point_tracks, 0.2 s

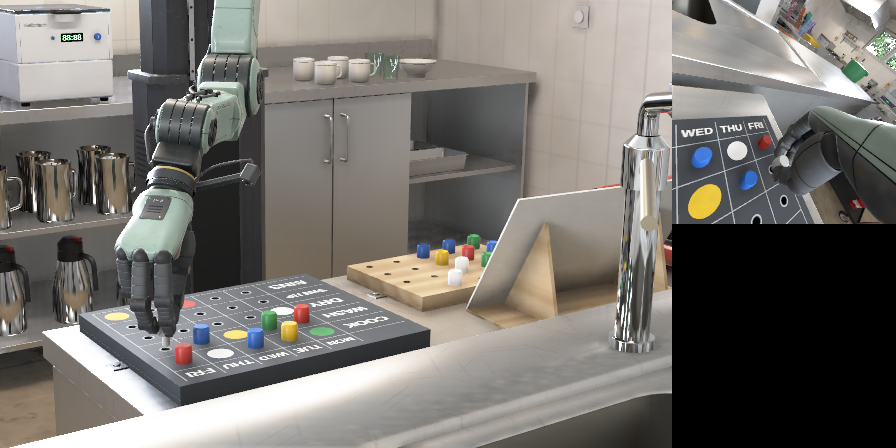R -219 122 1441, -1 97 23, -27 22 -94, 12, tips 19 41 148, 31 72 150, 8 72 149, -14 52 68. Camera 511, 1 -97 -24
0: (162.4, 226.7, 1.414)
1: (170.1, 313.9, 1.456)
2: (159.9, 321.1, 1.426)
3: (0.019, 0.041, 0.148)
4: (0.031, 0.072, 0.150)
5: (0.008, 0.072, 0.149)
6: (-0.014, 0.052, 0.068)

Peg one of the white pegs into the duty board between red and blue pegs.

0: (161.9, 232.2, 1.417)
1: (167.9, 320.8, 1.452)
2: (161.5, 325.3, 1.433)
3: (0.022, 0.060, 0.142)
4: (0.029, 0.061, 0.146)
5: (0.008, 0.062, 0.144)
